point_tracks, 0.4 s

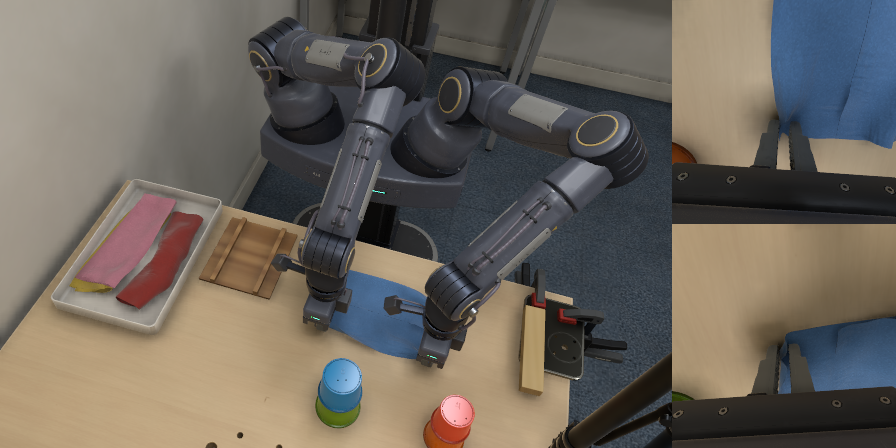R -23 184 1119, -5 62 79, 31 -74 60, 10. L 171 243 1085, -5 62 78, 32 -73 60, 11. Base. Camera 988, 6 -64 -76
0: (325.0, 286.1, 1.025)
1: (320.3, 326.7, 1.110)
2: (325.4, 313.2, 1.129)
10: (440.1, 323.1, 0.991)
11: (429.9, 347.9, 1.094)
12: (426.0, 362.3, 1.075)
base: (0.000, 0.000, 0.000)

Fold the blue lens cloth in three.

0: (324.7, 286.3, 1.027)
1: (320.7, 325.2, 1.115)
2: (325.0, 314.0, 1.130)
10: (440.4, 322.9, 0.992)
11: (430.0, 348.2, 1.094)
12: (426.8, 360.1, 1.079)
